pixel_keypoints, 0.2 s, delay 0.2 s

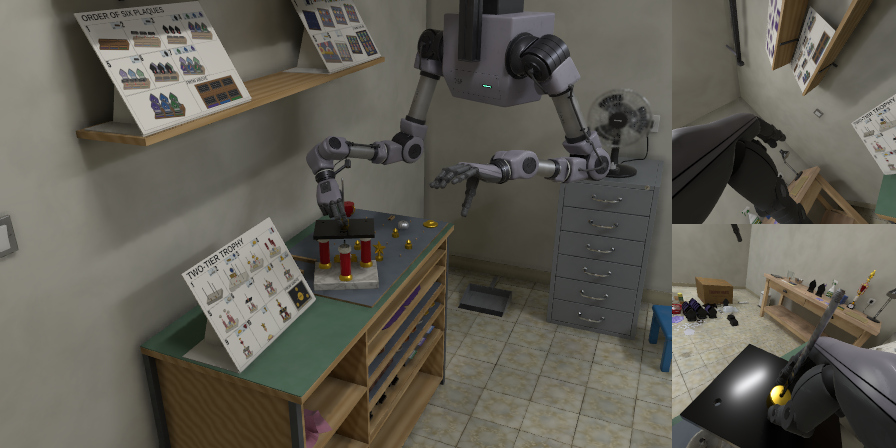R 25 -12 1979, 34 88 32, -3 36 -93, 22, tips 15 25 124, 22 62 126, 5 62 125, -12 43 56, -28 40 51. L 288 -64 1559, -59 79 -14, 69 59 43, 96, tips 15 12 123, 26 -105 124, 5 -106 125, -16 -106 122, -40 -102 103. Base. Camera 975, -4 -92 -38

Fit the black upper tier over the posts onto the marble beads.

R494442505507491501507495508t505537485i498479492m500480490r500500500l500499501 L639405500626481500599439500 B500500500
